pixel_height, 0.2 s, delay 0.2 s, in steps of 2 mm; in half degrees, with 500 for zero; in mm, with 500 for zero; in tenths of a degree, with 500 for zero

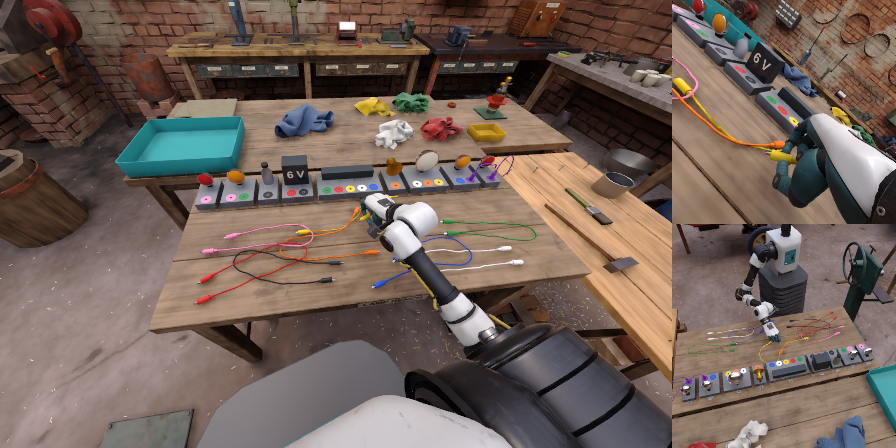R 112 548 476, -17 94 28, -42 -33 85, 2, tips 18 34 106, 18 57 108, 6 45 62, -10 42 56, -22 42 51. Base. Camera 1391, 2 77 63, 100 -3 0

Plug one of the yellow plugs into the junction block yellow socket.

R365217421500500500498t501513494i503488493m500500500r500500500l500500500 B530563501
